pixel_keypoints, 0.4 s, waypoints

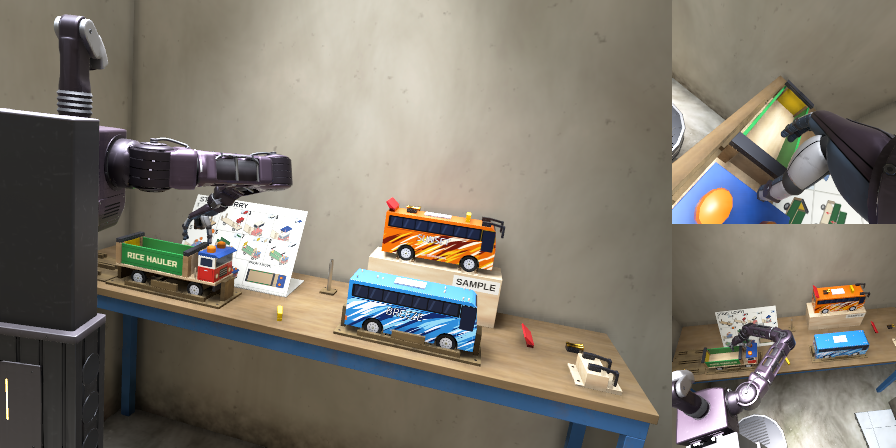R -427 44 1519, -11 97 20, -95 -16 25, 69, tips 13 -1 105, 19 79 106, 5 81 106, -8 33 56, -18 33 50. Base. Camera 1358, 11 -97 -20

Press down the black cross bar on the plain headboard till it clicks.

R364463500371522501352517498t500517500i500490500m500489499r500500499l500500500 B500500500
